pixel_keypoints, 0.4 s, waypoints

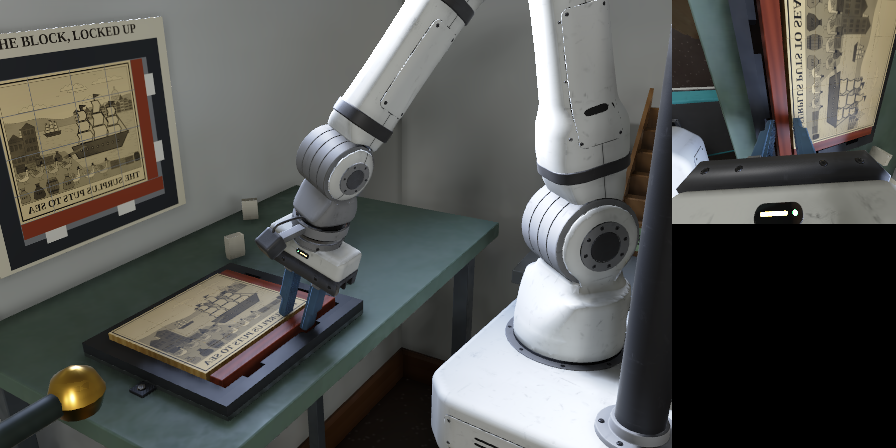R -50 116 859, -22 83 52, -80 -46 39, 25. Base. Camera 461, -4 -93 -37

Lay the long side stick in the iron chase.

R477517504 B500500500
